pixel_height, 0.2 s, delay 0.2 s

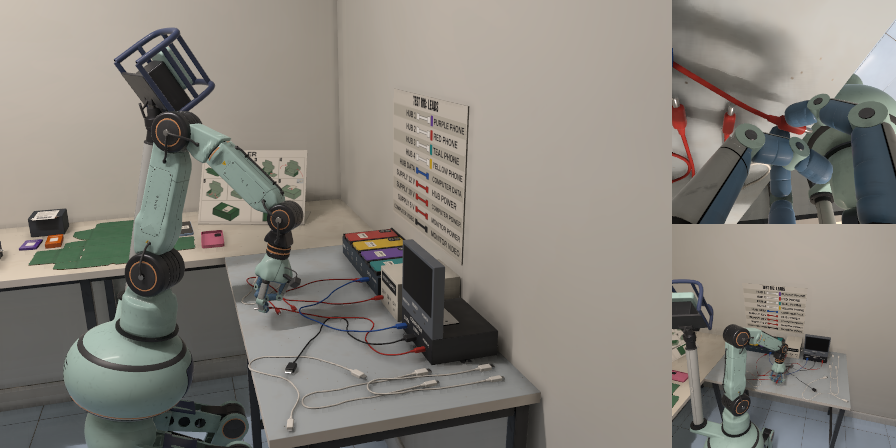R -194 675 1432, -24 97 -4, -96 -24 -17, 19, tips 0 28 102, 12 3 134, -12 2 134. Base. Camera 710, -1 30 95, 100 2 0

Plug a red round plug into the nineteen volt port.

R265305045500500500485t500500499i489499495m511499494
